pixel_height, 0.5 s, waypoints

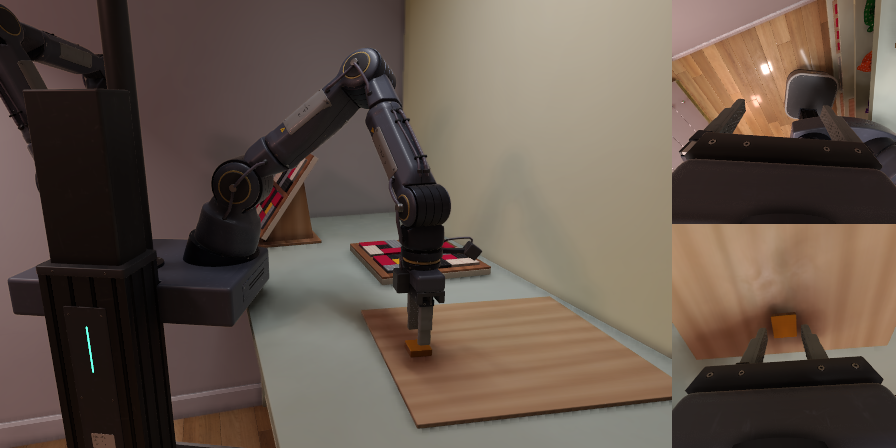R 143 386 762, 0 100 0, 14 0 -99, 48. L -647 123 1353, 0 100 0, 99 0 -13, 110. Base. Camera 436, 0 25 97, 100 1 0

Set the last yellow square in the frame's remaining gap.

R417338032500500500485 L107149314
